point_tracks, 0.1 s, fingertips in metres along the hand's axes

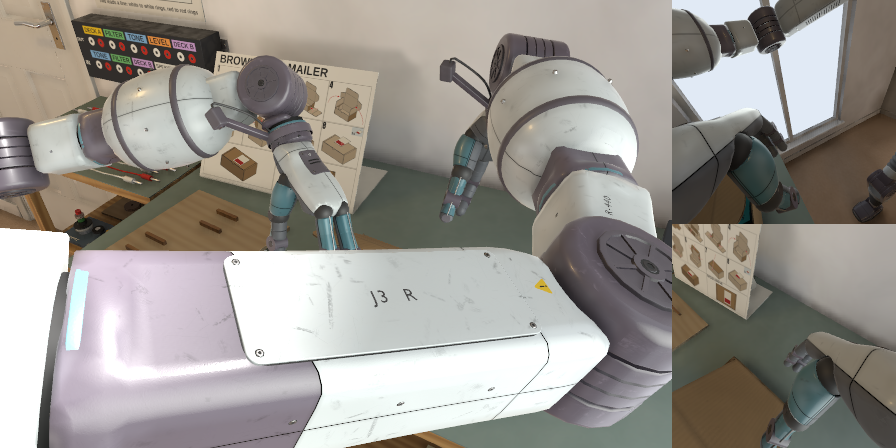R 187 -29 910, -35 91 23, 26 -14 95, 112, tips 22 -9 153, 30 124 155, 6 124 154. L -48 59 783, -15 94 31, -75 -31 58, 65, tips 21 -15 153, 30 -100 154, 6 -101 154. Base. Camera 710, -6 -80 -59
0: (481.3, 134.8, 0.882)
1: (447.6, 209.8, 0.847)
2: (453.2, 200.6, 0.973)
3 thumb: (0.022, -0.009, 0.153)
4 index: (0.030, 0.124, 0.155)
5 middle: (0.006, 0.124, 0.154)
10: (312.3, 182.2, 0.745)
11: (279.3, 254.8, 0.808)
12: (323.5, 276.5, 0.758)
13 thumb: (0.021, -0.015, 0.153)
14 index: (0.030, -0.100, 0.154)
15 middle: (0.006, -0.101, 0.154)
base: (0.000, 0.000, 0.000)

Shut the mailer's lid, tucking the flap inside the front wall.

0: (474.7, 148.3, 0.899)
1: (424.0, 210.4, 0.863)
2: (443.7, 213.5, 0.984)
3 thumb: (0.022, -0.008, 0.154)
4 index: (0.030, 0.123, 0.155)
10: (347.0, 192.0, 0.739)
11: (303.4, 262.0, 0.797)
12: (346.8, 288.4, 0.746)
13 thumb: (0.020, -0.015, 0.153)
14 index: (0.029, -0.100, 0.154)
